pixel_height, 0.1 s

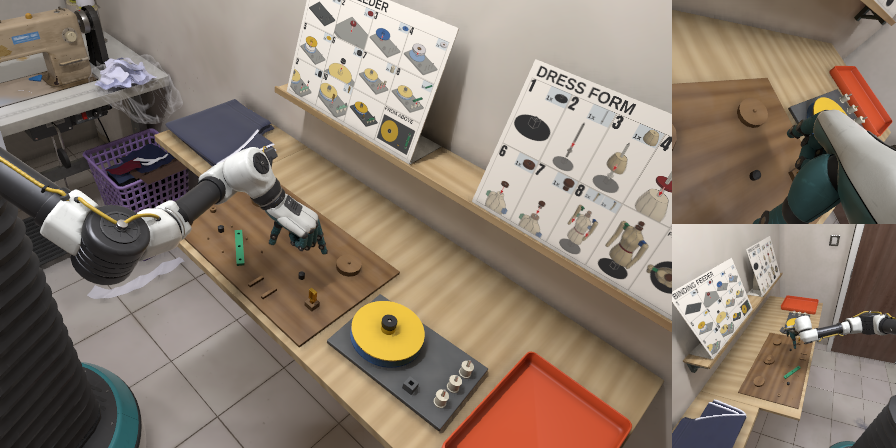R -19 814 849, 0 100 0, 99 0 -17, 71, tips 15 -12 123, 15 104 124, 6 43 74, -10 40 66, -21 39 60. Base. Camera 919, 5 66 75, 100 -8 0

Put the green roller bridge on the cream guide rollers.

R295244101500498500497t500504502i500498501m500500500r500500500l500500500 B500500500
